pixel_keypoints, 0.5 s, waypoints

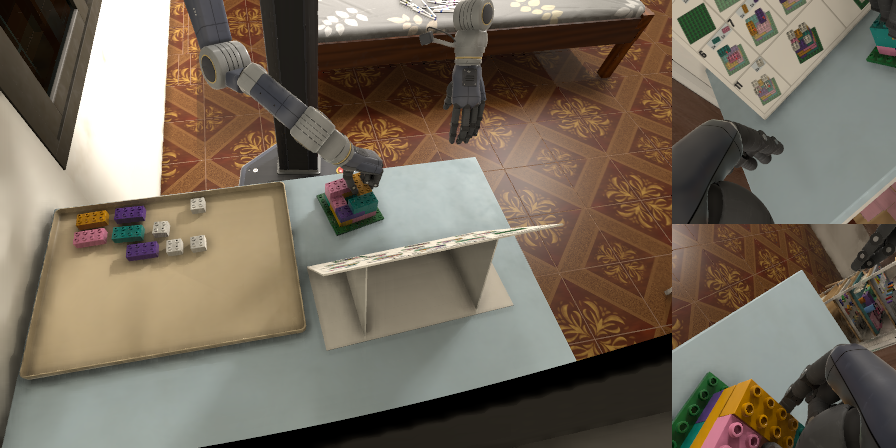R 64 -88 981, 5 68 73, 92 -32 23, 14, tips 15 28 124, 15 68 124, 6 45 63, -10 43 56, -22 42 51. L 285 -254 1018, -3 54 84, -3 -84 54, 96, tips 15 12 123, 21 -106 124, 4 -106 125, -12 -107 122, -28 -104 102. Base. Camera 836, 4 -55 -84

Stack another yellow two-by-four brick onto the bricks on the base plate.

R525384502521446504529443501t500501500i500499500m500500500r500499500l500500500 L627287499609323500617373500t500500500i500500500m500500500r500500500 B500500500
